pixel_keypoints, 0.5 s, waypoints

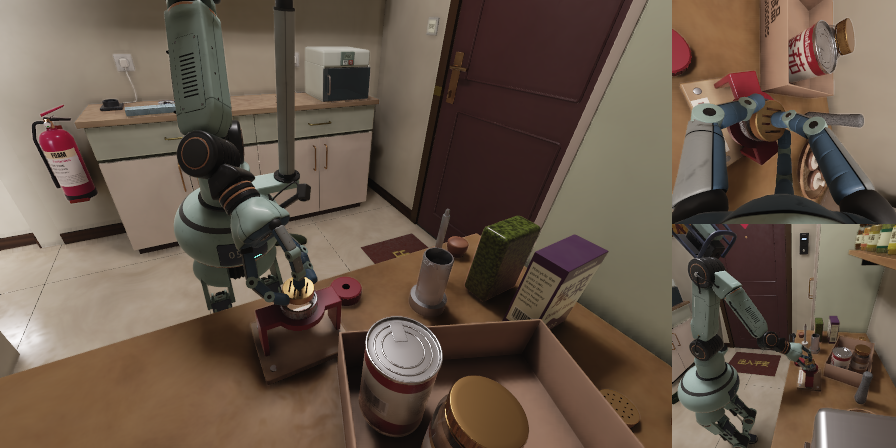R -54 90 478, 60 79 -12, -33 11 -94, 35, tips 0 -33 146, -7 -5 140, -29 18 146. Camera 474, 3 -84 -55

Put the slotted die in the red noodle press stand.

R421499502471585488459596518t500516495i495498496m517481491
